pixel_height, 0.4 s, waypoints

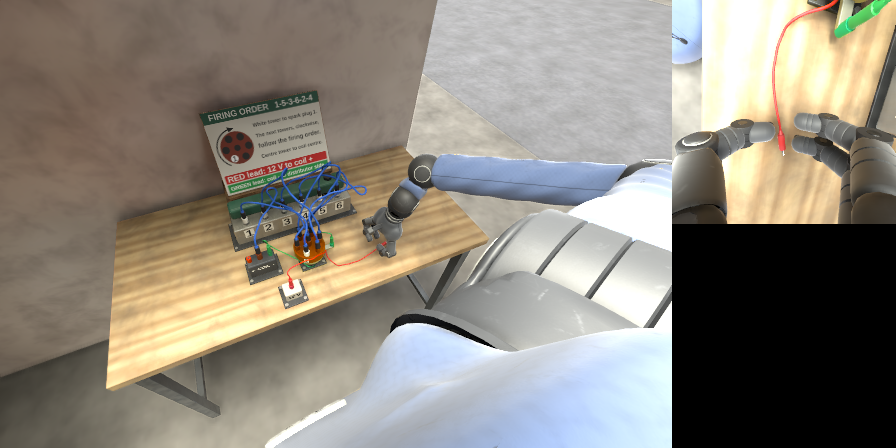R 135 844 618, -20 97 14, -45 -22 86, 20, tips 0 -22 159, 15 21 160, -15 21 160. Base. Head -38 50. Camera 899, 0 77 64, 100 0 0

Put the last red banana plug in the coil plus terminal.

R381241032482481480499t500500500i500500500m500500500 B500500500
